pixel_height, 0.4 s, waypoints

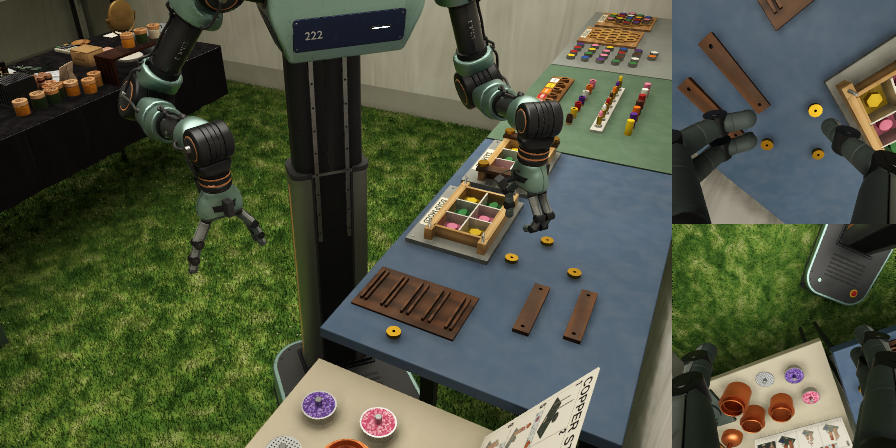R -239 689 968, 0 100 0, 78 0 63, 126, tips 0 -75 146, 12 74 147, -12 74 147. L 370 713 1076, 0 100 0, -36 -1 93, 59, tips 0 45 144, 12 -31 132, -12 -31 133. Base. Camera 881, -2 55 84, 100 4 0

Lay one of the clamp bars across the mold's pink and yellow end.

R226250192500500500500i500500500m500500500 L525247122499474500479t500482492i500507497m500507497
